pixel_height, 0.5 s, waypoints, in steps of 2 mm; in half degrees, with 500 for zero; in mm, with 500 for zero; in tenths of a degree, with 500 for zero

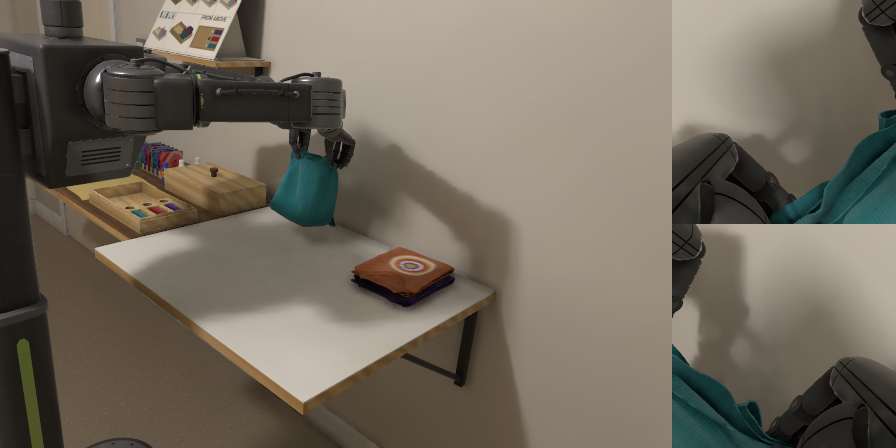R 20 364 1415, -4 99 14, 61 -8 78, 0, tips 13 32 104, 18 43 106, 4 40 105, -10 39 103, -23 40 92. L -69 368 1500, 14 99 -5, -76 8 -64, 2, tips 14 -27 104, 18 -42 105, 3 -40 106, -10 -39 103, -23 -40 92. Base. Camera 1385, 2 35 94, 100 -7 0

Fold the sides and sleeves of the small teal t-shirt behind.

R343163507527500476500t506538475i497474485m501489493r500500500l500500500 L312154505526500474498t505459475i496524485m502512492r500500499l500500500 B500500500
